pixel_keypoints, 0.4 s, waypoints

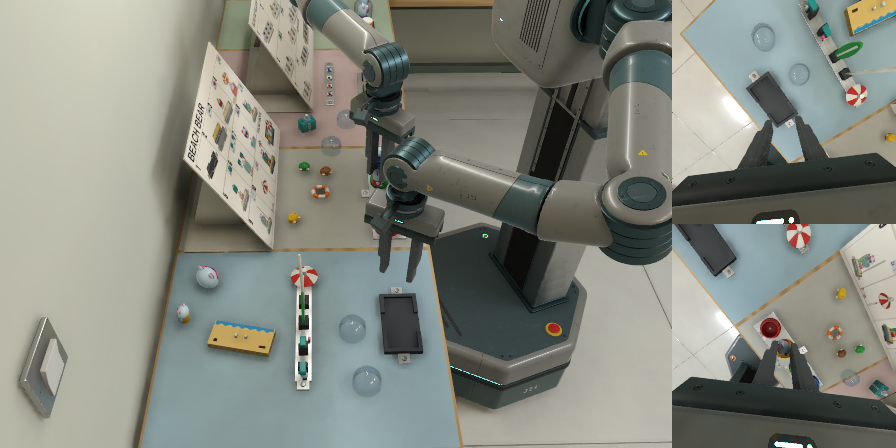R 90 -112 1381, -1 69 72, -76 -48 45, 22. L 116 85 1219, -1 69 72, -90 -32 30, 42. Base. Camera 1061, 1 -69 -72

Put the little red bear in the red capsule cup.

R558388505562457507546450502 L566500500
